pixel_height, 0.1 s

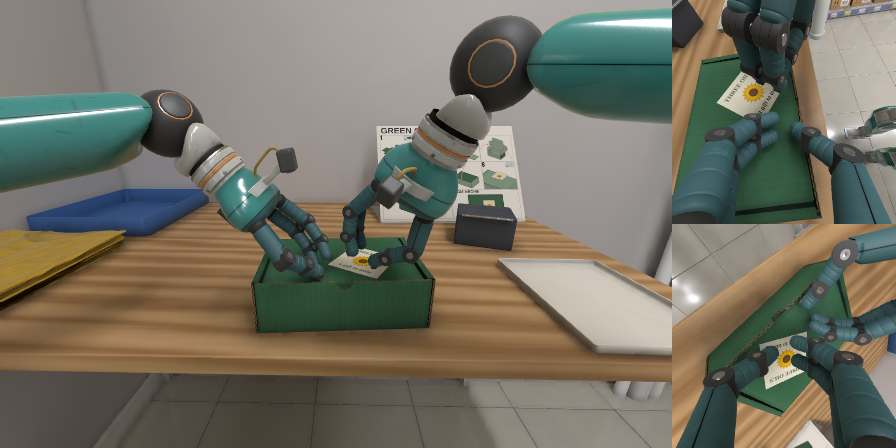R 42 152 357, -40 86 32, -74 -51 44, 12, tips 0 -14 145, 12 15 147, -12 15 147. L -27 167 357, 68 73 2, -12 14 -98, 12, tips 0 15 146, 12 -14 146, -12 -14 146. Base. Head 0 18. Camera 261, 0 31 95, 100 0 0

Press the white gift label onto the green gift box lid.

R369250107502501503501t500499500i500500500 L315267084498500501502t500500500i500500500m500497502 B500500500
